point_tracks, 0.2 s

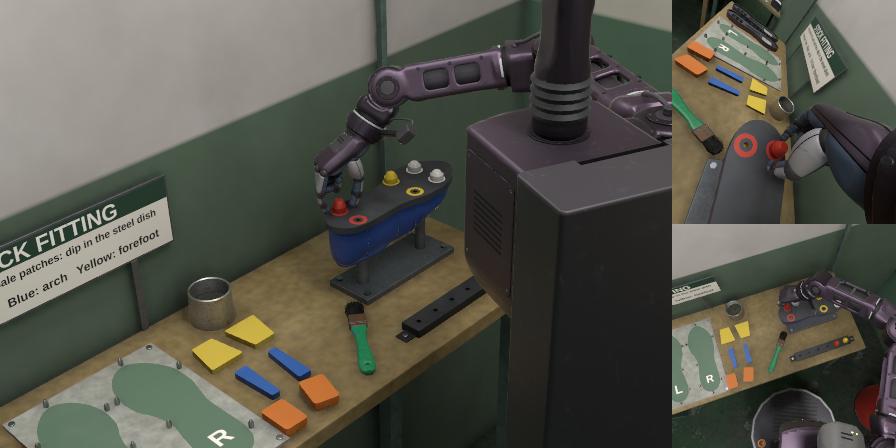R 6 -32 1635, 5 86 50, -94 21 -26, 19, tips 13 17 104, 13 62 106, 5 36 62, -8 33 55, -18 32 50. Base. Camera 959, -5 -86 -50
0: (334.6, 134.0, 1.575)
1: (350.2, 200.3, 1.640)
2: (327.0, 205.4, 1.630)
3: (0.013, 0.017, 0.104)
4: (0.013, 0.062, 0.106)
5: (0.005, 0.036, 0.062)
6: (-0.008, 0.033, 0.055)
7: (-0.018, 0.032, 0.050)
base: (0.000, 0.000, 0.000)

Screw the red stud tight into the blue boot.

0: (334.7, 134.8, 1.573)
1: (346.6, 199.5, 1.644)
2: (330.0, 207.5, 1.625)
3: (0.013, 0.020, 0.104)
4: (0.013, 0.057, 0.105)
